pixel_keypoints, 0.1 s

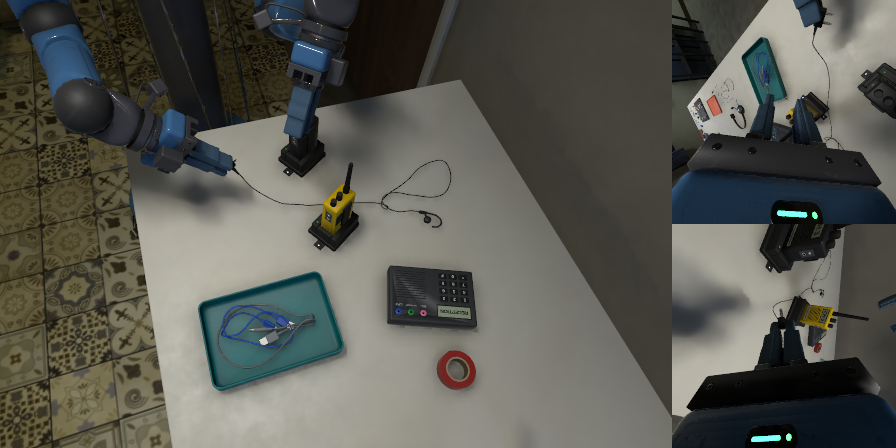R -197 -104 771, 71 28 65, 69 -45 -56, 8. L -59 -153 693, -29 86 41, 21 -36 91, 28. Camera 775, 8 -47 -88

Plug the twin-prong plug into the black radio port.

R339365502394411514402406520 L509220499496338497488345490
